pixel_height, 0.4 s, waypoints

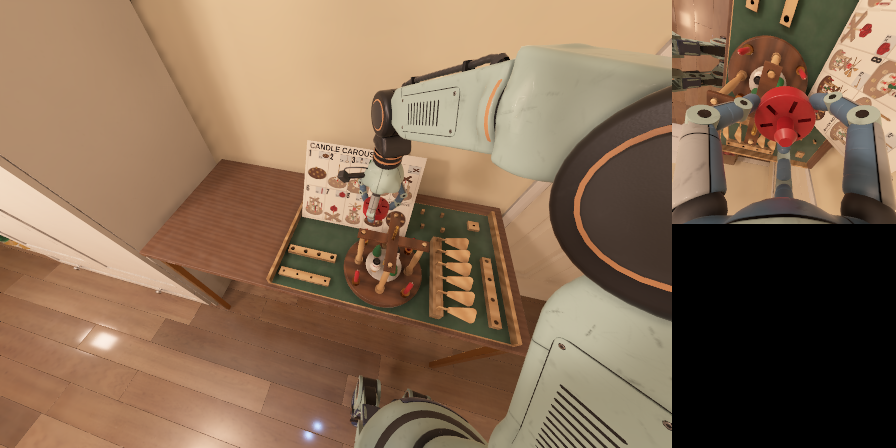R 106 447 385, 0 100 1, 40 -1 92, 63, tips 0 -38 146, 35 20 146, -34 20 146. Base. Camera 743, 0 81 59, 100 0 0

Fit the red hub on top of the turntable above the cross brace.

R400217306499500499485t500511497i486492496m515493496 B500500500
